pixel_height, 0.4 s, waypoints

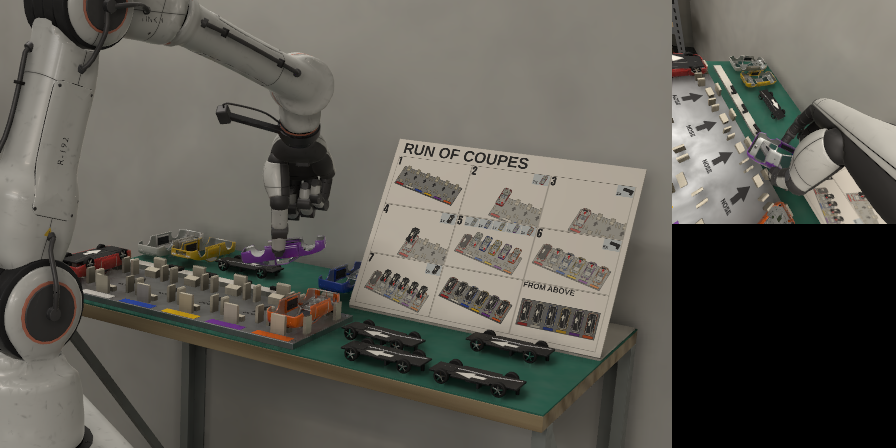R -71 401 1706, -3 100 -7, 2 7 100, 31, tips 21 31 176, 21 103 178, 9 64 89, -15 61 80, -31 59 72. Base. Camera 497, 1 21 98, 100 -5 0

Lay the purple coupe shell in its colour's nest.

R270244096497436512485t501520496i502481496m500499500r500500500l501500500 B500500500
